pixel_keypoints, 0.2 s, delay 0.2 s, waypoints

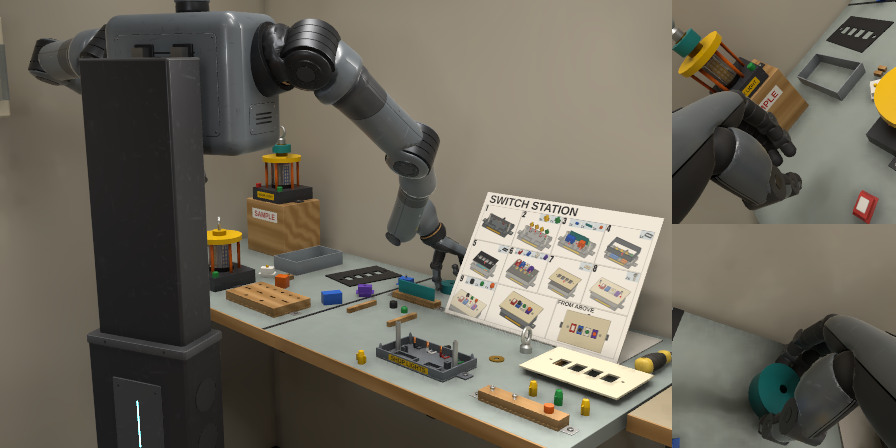R 290 148 1915, 1 98 21, 95 -8 31, 50, tips 16 12 124, 26 79 125, 6 78 125, -13 40 66. L -404 -92 2117, 2 98 21, -92 10 -39, 17, tips 16 -30 123, 25 -64 125, 6 -63 124, -13 -40 66. Base. Camera 581, -1 -98 -21

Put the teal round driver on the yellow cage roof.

R615516500604587501623584499t501516498i500493499m500493498r500500497 L352385500347450499362448501t500500500i500500500m500500501r500500500 B500500500
